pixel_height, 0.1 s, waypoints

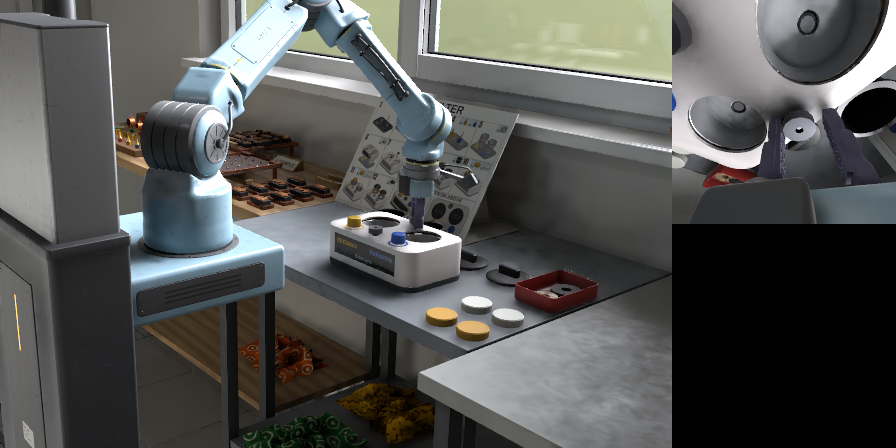R 167 464 1544, 0 100 1, -6 -1 100, 34. Base. Camera 556, 1 29 96, 100 -2 0

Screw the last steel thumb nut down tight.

R424218094500393498500 B500500500
